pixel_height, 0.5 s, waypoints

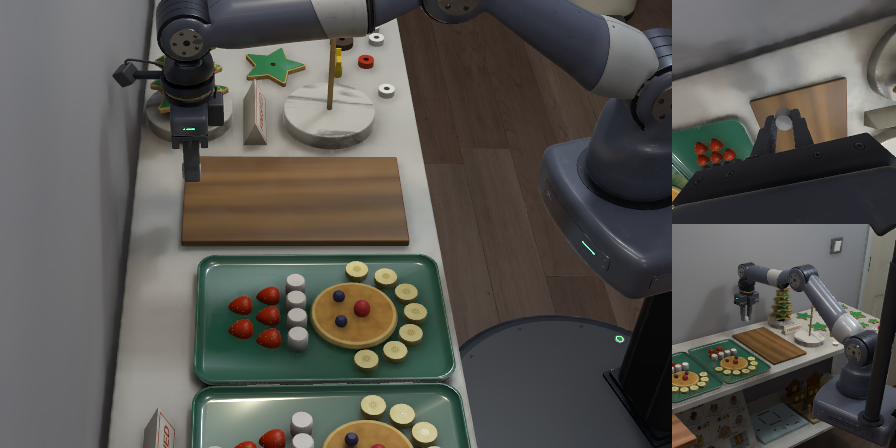R -145 990 1188, 1 100 0, -10 0 99, 23. Base. Camera 1081, 4 68 74, 100 -5 0

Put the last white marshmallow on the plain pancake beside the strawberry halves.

R205227092500500500499
